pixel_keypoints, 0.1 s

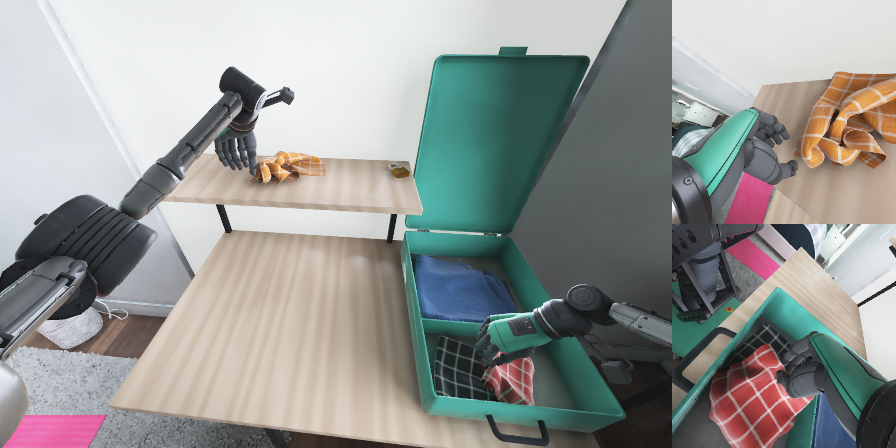R 353 301 562, 5 79 61, -99 -2 11, 0, tips 16 45 121, 20 60 125, 4 57 124, -12 54 122, -28 56 109. L -225 -146 651, -1 77 64, 66 48 -57, 35, tips 15 -22 124, 21 -72 125, 4 -72 125, -12 -73 122, -28 -75 109. Base. Head 6 37. Camera 676, 0 -78 -63

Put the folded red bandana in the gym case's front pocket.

R666663518651704517639703517t501520490i500486495m500495498r500501500l500501500 L400341500416418503408409497t500500500i500501500m500500500r500500500l500500500 B500500500 E500501
